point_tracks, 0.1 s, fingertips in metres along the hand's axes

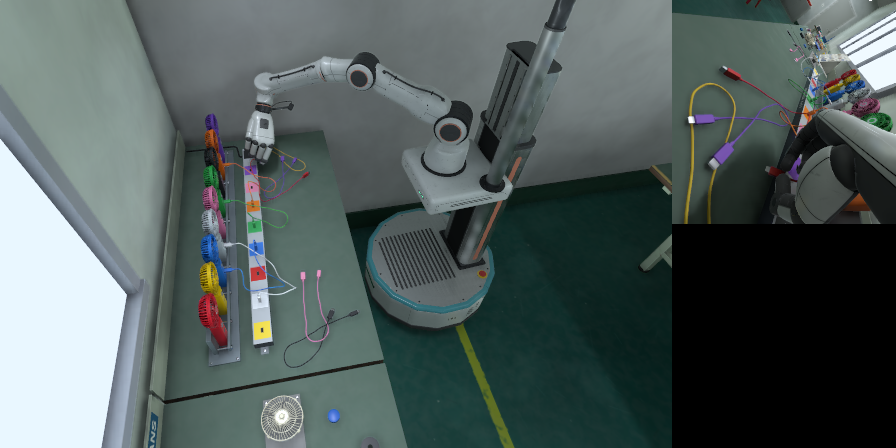R -312 -261 1651, -34 68 65, 19 73 -66, 0, tips 24 52 154, 26 80 156, 9 62 99, -14 58 88, -30 57 79. Base. Camera 1137, -1 -64 -77
0: (265.5, 135.4, 1.573)
1: (258.7, 157.9, 1.658)
2: (259.0, 161.0, 1.645)
3 thumb: (0.024, 0.052, 0.154)
4 index: (0.026, 0.080, 0.156)
5 middle: (0.009, 0.062, 0.099)
6 ring: (-0.014, 0.058, 0.088)
7 little: (-0.030, 0.057, 0.079)
base: (0.000, 0.000, 0.000)

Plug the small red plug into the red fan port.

0: (264.3, 138.1, 1.576)
1: (257.6, 160.4, 1.661)
2: (257.9, 163.4, 1.648)
3 thumb: (0.024, 0.053, 0.153)
4 index: (0.026, 0.078, 0.155)
6 ring: (-0.014, 0.058, 0.087)
